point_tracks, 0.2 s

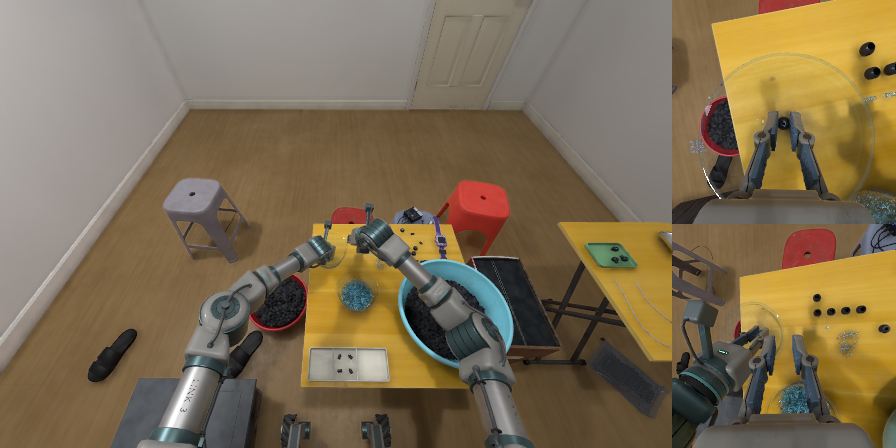R 64 56 865, -19 13 97, 97 14 17, 22. L -28 110 976, 13 16 98, 97 20 -16, 14. Base. Head 0 52. Camera 868, 0 -61 -79
0: (364.2, 236.6, 0.748)
1: (347.7, 238.4, 0.861)
2: (359.4, 240.0, 0.868)
10: (322.3, 249.8, 0.858)
11: (332.1, 252.4, 0.973)
12: (323.6, 250.5, 0.979)
base: (0.000, 0.000, 0.000)
head: (-0.001, 0.901)

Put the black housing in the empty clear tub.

0: (364.2, 236.6, 0.748)
1: (347.7, 238.5, 0.861)
2: (359.4, 240.0, 0.868)
10: (322.2, 250.7, 0.862)
11: (331.2, 252.9, 0.977)
12: (324.3, 251.3, 0.981)
